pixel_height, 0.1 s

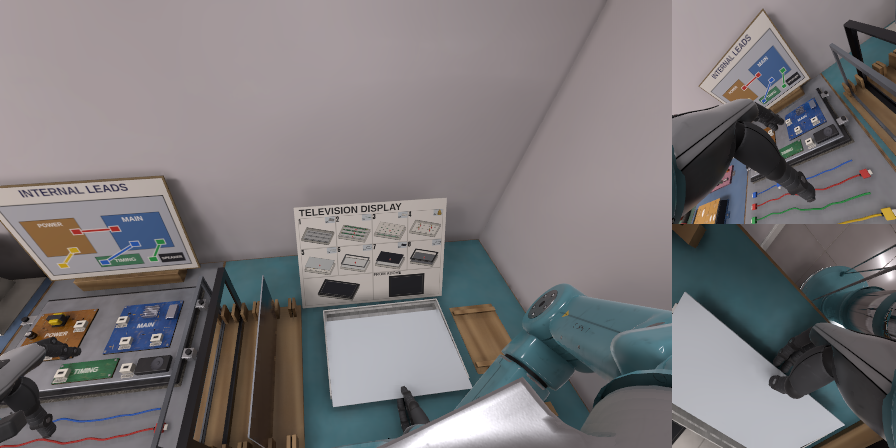R 153 711 165, -11 42 90, 4 91 -42, 15, tips 15 32 124, 24 62 126, 7 62 126. L -448 504 132, 0 100 0, 35 0 -94, 96, tips 15 12 123, 21 -106 124, 4 -106 125. Base. Head -20 45. Camera 751, 0 70 71, 100 0 0

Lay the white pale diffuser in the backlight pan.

R405399047484501498500t500500501i500499500m499500500 L059386246 B500500500
